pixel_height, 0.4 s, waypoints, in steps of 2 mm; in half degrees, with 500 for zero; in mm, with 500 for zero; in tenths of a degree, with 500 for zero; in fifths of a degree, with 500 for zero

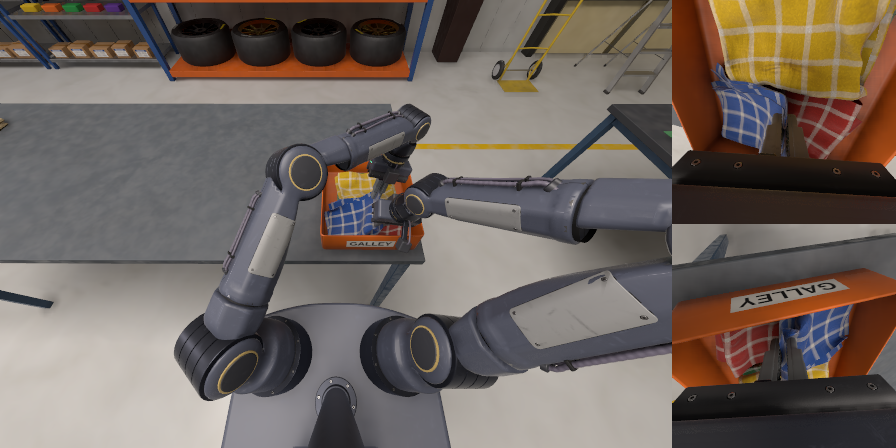R 124 538 339, -23 92 31, -97 -24 0, 7. L 123 537 441, -24 96 -18, 97 24 0, 5. Base. Head 0 58. Camera 1451, 0 85 53, 100 0 0

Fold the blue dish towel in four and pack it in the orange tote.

R384225448500500497499 L380197449501500496502 B500500500 E500500
